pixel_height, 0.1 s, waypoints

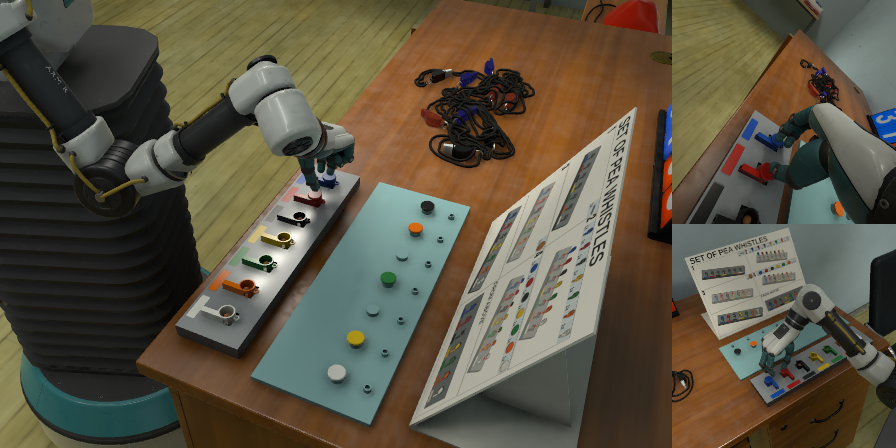R -24 636 844, 5 99 12, 41 -13 90, 27, tips 15 26 125, 24 68 126, 6 68 125, -10 40 66, -21 39 59. Camera 701, 0 66 75, 100 0 0

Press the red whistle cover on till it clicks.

R319178057500500500501t500500500i500500500m500500500r500500500l500500499
